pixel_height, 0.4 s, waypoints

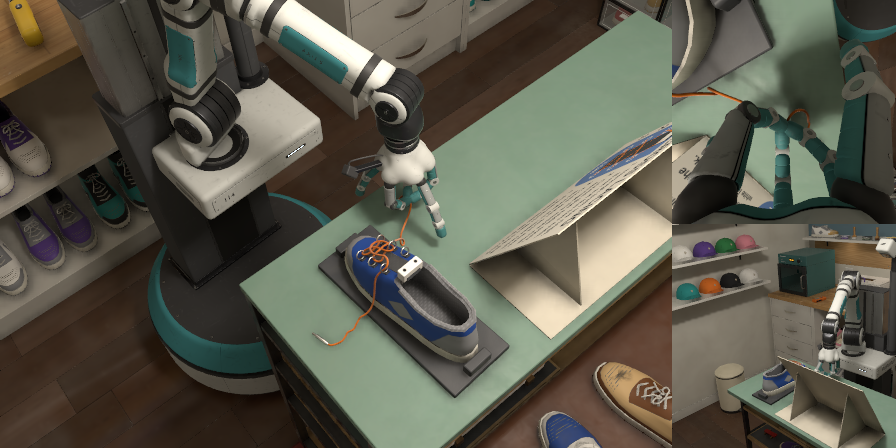R 45 1079 814, 7 99 -8, 63 2 78, 0, tips 0 -6 135, 92 -29 144, 5 5 136, -6 5 136, -92 -30 144. Base. Camera 1114, -7 81 58, 100 8 0

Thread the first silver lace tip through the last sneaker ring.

R410198037500500500518t500490499i521493485m504509496r496509497l481494487 B500500500
